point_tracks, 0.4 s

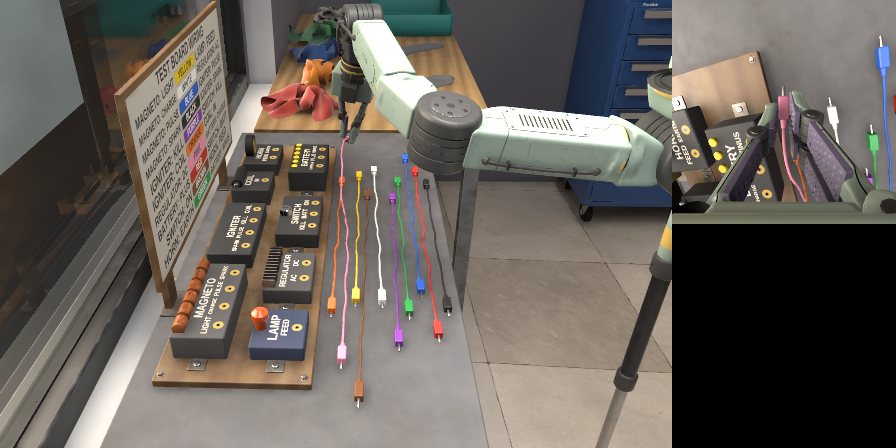R 28 -200 1295, -8 70 71, 95 27 -16, 11. Base. Camera 594, -2 -85 -52
0: (354.0, 80.9, 1.210)
1: (341.4, 127.7, 1.298)
2: (355.2, 131.3, 1.292)
base: (0.000, 0.000, 0.000)

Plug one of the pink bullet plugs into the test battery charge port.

0: (357.4, 68.3, 1.207)
1: (340.6, 121.0, 1.275)
2: (349.1, 124.4, 1.269)
